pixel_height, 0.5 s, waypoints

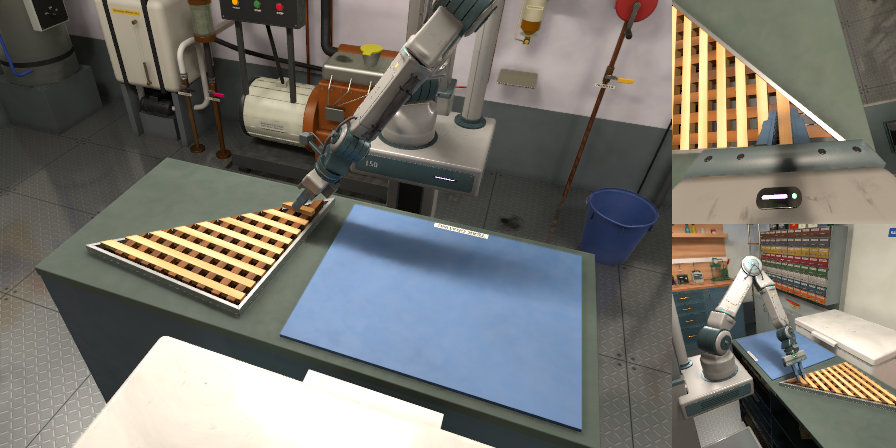R -84 739 987, -53 83 15, 45 13 89, 18. Base. Camera 791, 0 63 77, 100 0 0

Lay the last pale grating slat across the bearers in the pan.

R300205044515500498482 B500500500
